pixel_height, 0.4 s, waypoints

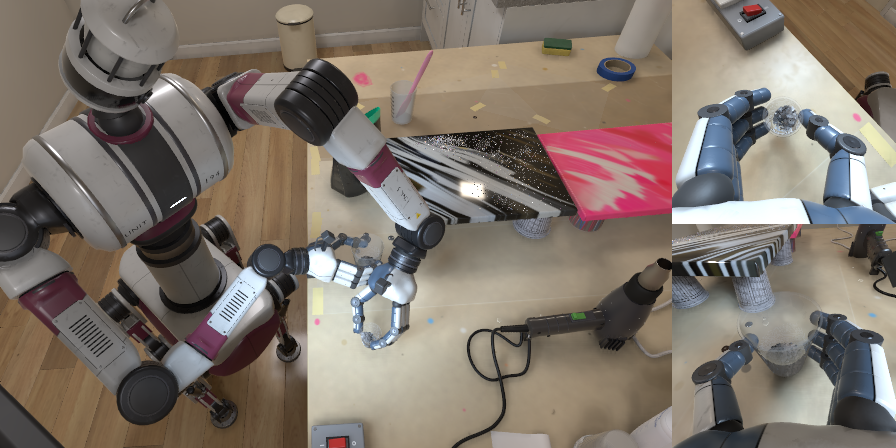R 21 811 587, 92 31 25, 27 0 -96, 58, tips 0 -40 145, 23 37 147, 0 36 147, -23 35 147. L 20 802 395, -43 68 -59, -80 2 61, 35, tips 0 26 144, 23 -23 146, 0 -26 147, -23 -24 146. Camera 861, -5 76 65, 100 6 0

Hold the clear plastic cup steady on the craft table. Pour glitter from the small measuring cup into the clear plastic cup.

R365258040500500500486t500504499i500498500m500498500r500499500 L367338032501500501485t500498499i500500500m500504499r500500500
